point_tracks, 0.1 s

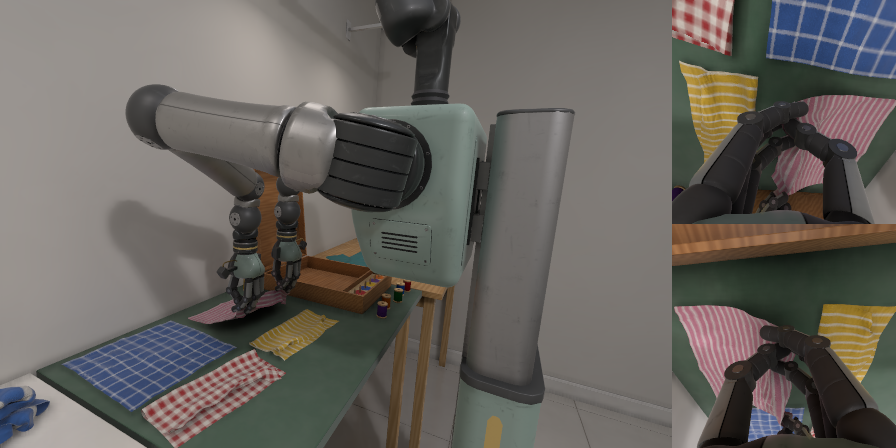R -156 192 1004, -5 99 16, 89 12 -44, 0, tips 0 -1 142, 23 -15 138, 0 9 150, -23 -12 140. L -234 214 842, -5 99 16, -90 -11 42, 0, tips 0 9 140, 23 16 138, 0 -4 148, -23 11 141. Base. Camera 437, 5 -99 -16
0: (285.3, 247.3, 0.985)
1: (281.5, 284.7, 1.009)
2: (286.9, 286.0, 1.000)
3: (0.000, -0.001, 0.142)
4: (0.023, -0.015, 0.138)
5: (0.000, 0.009, 0.150)
6: (-0.023, -0.012, 0.140)
10: (244.4, 261.0, 0.823)
11: (241.3, 305.2, 0.847)
12: (247.4, 306.9, 0.838)
13: (0.000, 0.009, 0.140)
14: (0.023, 0.016, 0.138)
15: (0.000, -0.004, 0.148)
16: (-0.023, 0.011, 0.141)
base: (0.000, 0.000, 0.000)

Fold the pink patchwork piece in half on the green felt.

0: (286.6, 239.4, 0.978)
1: (282.7, 277.2, 1.002)
2: (288.1, 278.5, 0.993)
3: (0.000, 0.021, 0.126)
5: (0.000, -0.018, 0.137)
6: (-0.023, -0.016, 0.138)
10: (245.5, 251.7, 0.816)
11: (242.4, 296.5, 0.840)
12: (248.6, 298.1, 0.831)
13: (0.000, -0.009, 0.129)
15: (0.000, 0.018, 0.136)
16: (-0.023, 0.016, 0.138)
